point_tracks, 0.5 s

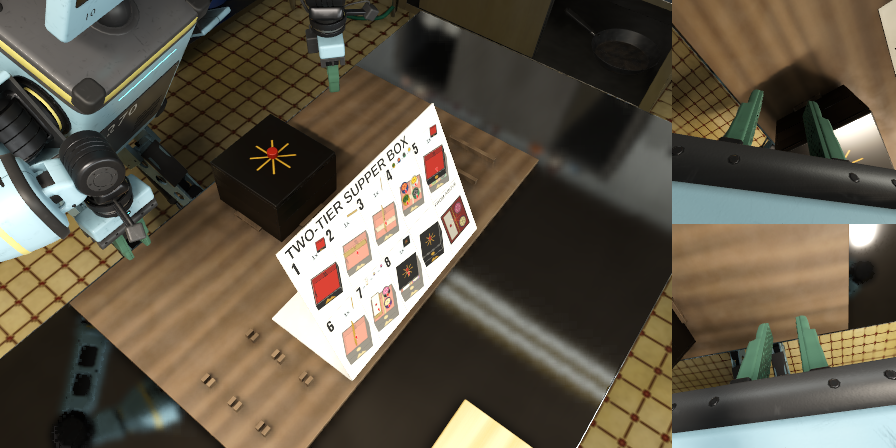R -339 35 976, 0 58 82, -62 64 -45, 26. L -6 -303 1195, 6 57 82, 10 81 -58, 44. Base. Camera 1000, 0 -58 -81
0: (111.6, 200.7, 0.878)
1: (144.8, 235.1, 0.986)
2: (123.5, 253.0, 0.965)
10: (327.8, 27.0, 1.097)
11: (333.6, 86.8, 1.177)
12: (330.5, 66.3, 1.214)
base: (0.000, 0.000, 0.000)

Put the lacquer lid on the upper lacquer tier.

0: (111.8, 200.8, 0.878)
1: (144.9, 235.2, 0.986)
2: (123.6, 253.1, 0.965)
10: (351.7, 10.5, 1.126)
11: (352.4, 70.2, 1.206)
12: (348.7, 50.5, 1.243)
